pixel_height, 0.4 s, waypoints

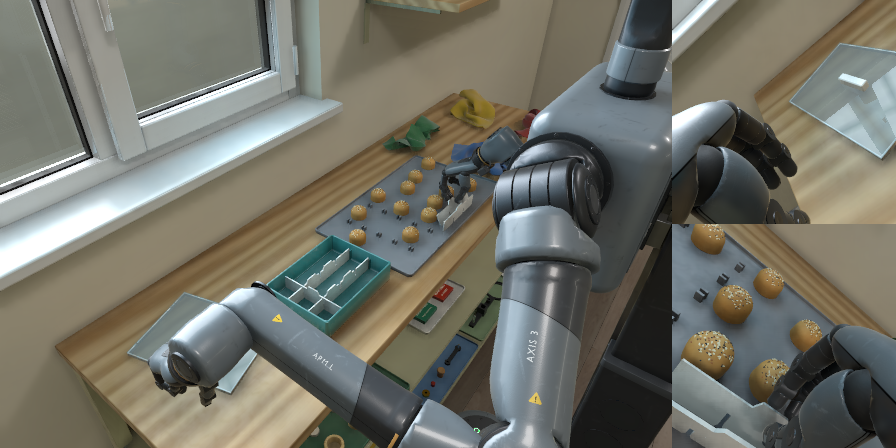R 323 752 1157, 0 100 0, -78 0 63, 11, tips 17 33 123, 25 61 125, 6 60 125, -13 40 66. L -222 633 446, 0 100 0, 77 0 -64, 29, tips 17 -24 123, 26 -70 125, 6 -70 124, -13 -40 67. Base. Camera 801, -1 59 81, 100 1 0

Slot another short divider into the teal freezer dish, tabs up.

R452196049500500500492t500504501i499494500m500494500r500500500 L195388168500500500501t500500500i500500499m500500500r500500500 B500500500
